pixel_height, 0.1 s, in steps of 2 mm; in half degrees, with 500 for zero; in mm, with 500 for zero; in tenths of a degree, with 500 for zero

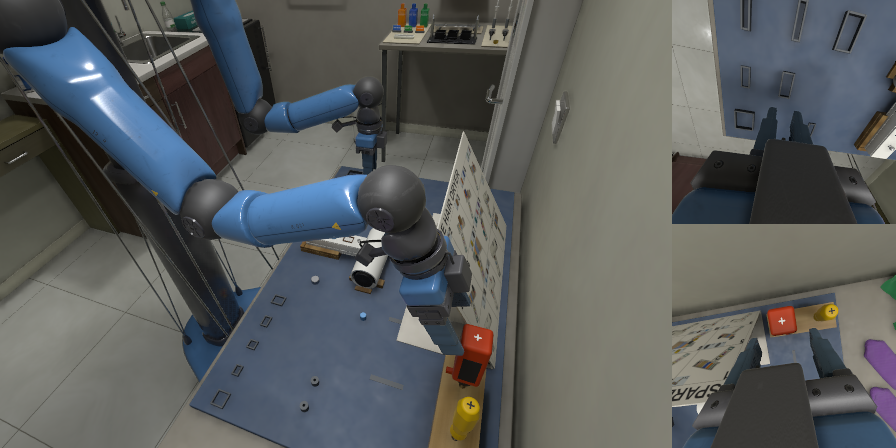R 132 465 290, 40 90 -15, -35 0 -94, 70. L 51 613 899, 0 100 0, -36 0 -93, 22. Base. Camera 1566, -5 68 74, 100 8 0

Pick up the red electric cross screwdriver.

R456324546501501500500 L369167476 B500500500
